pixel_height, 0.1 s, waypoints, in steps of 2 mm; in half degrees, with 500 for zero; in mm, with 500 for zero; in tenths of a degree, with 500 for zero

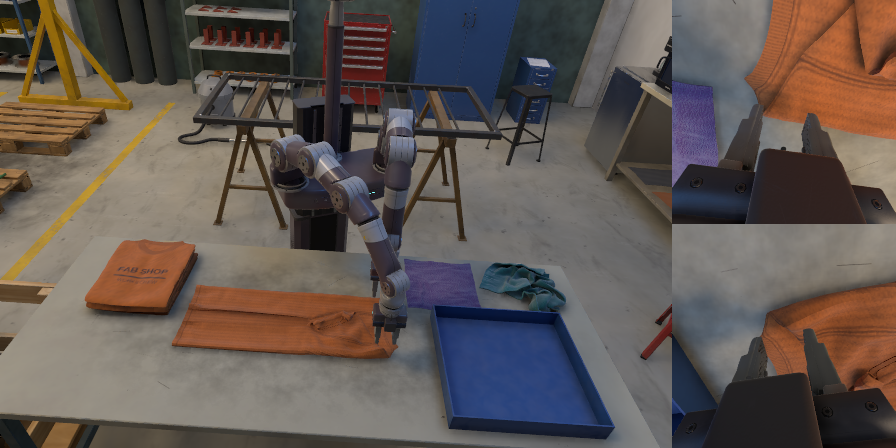R 199 1056 893, 0 100 0, -100 0 4, 41. L 208 1066 1095, 0 100 0, -100 0 5, 44. Base. Camera 1952, 3 58 81, 100 -5 0

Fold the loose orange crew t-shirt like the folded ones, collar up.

R384341440500500500503 L382294436500499500500 B500501500
